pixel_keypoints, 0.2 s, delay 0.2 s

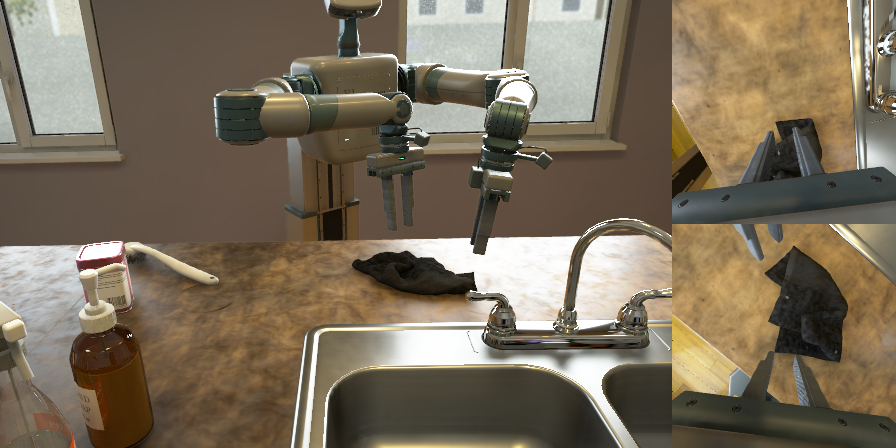R 148 -3 1224, 10 96 25, -86 21 -46, 35. L 295 42 1096, -11 92 38, -12 37 -92, 33. Camera 1541, -3 -93 -37

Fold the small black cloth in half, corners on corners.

R562452505575523507556531507 L646480520637567519632551518
